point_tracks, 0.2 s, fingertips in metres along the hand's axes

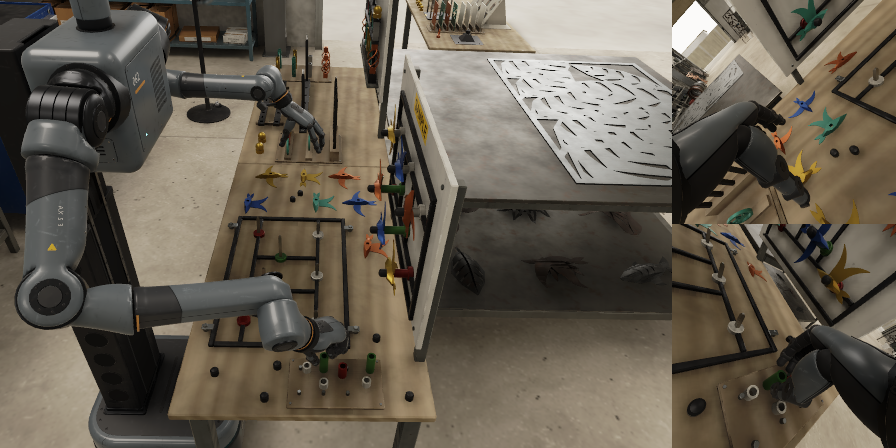R -26 272 1032, 0 76 65, 76 -42 49, 26, tips 17 25 123, 25 68 125, 6 68 124, -13 40 66. L -110 -246 1544, -5 79 62, -99 -14 9, 96, tips 17 13 122, 29 -106 123, 6 -107 125, -18 -107 121. Base. Camera 913, 4 -79 -62
0: (321.7, 316.3, 0.954)
1: (314.1, 358.9, 1.021)
2: (331.2, 346.8, 1.044)
3 thumb: (0.017, 0.025, 0.123)
4 index: (0.025, 0.068, 0.125)
5 middle: (0.006, 0.068, 0.124)
6 ring: (-0.013, 0.040, 0.066)
10: (300.1, 108.9, 1.470)
11: (281.8, 142.2, 1.549)
12: (318.1, 146.7, 1.538)
13 thumb: (0.017, 0.013, 0.122)
14 index: (0.029, -0.106, 0.123)
15 middle: (0.006, -0.107, 0.125)
16 ring: (-0.018, -0.107, 0.121)
base: (0.000, 0.000, 0.000)

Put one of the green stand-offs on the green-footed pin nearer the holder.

0: (321.7, 320.2, 0.961)
1: (314.4, 362.2, 1.027)
2: (331.0, 350.3, 1.050)
3 thumb: (0.017, 0.027, 0.123)
4 index: (0.025, 0.066, 0.124)
5 middle: (0.006, 0.067, 0.124)
10: (300.2, 108.9, 1.470)
11: (281.8, 142.2, 1.549)
12: (318.1, 146.7, 1.538)
